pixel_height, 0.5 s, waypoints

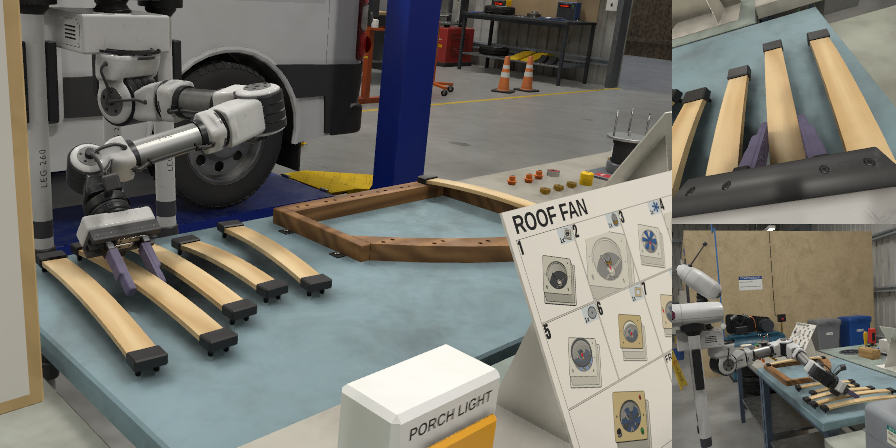R -257 451 1047, 53 59 -60, -75 0 -66, 38. Base. Camera 479, 2 31 95, 100 -6 0

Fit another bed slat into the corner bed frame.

R143269049500500500462
